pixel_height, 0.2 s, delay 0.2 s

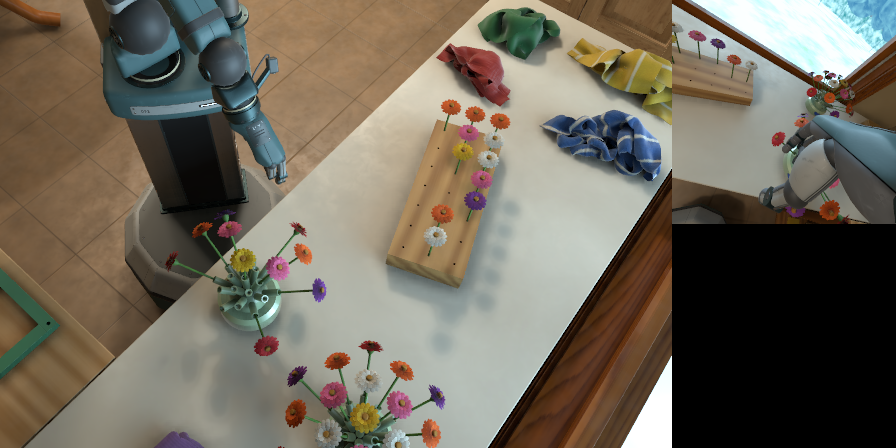R -102 938 673, -5 97 24, 51 23 -83, 39, tips 15 10 124, 15 84 125, 6 43 74. Base. Camera 1177, 2 87 50, 100 -3 0

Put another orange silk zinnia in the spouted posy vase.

R326141233488449498500t500500500m500500500
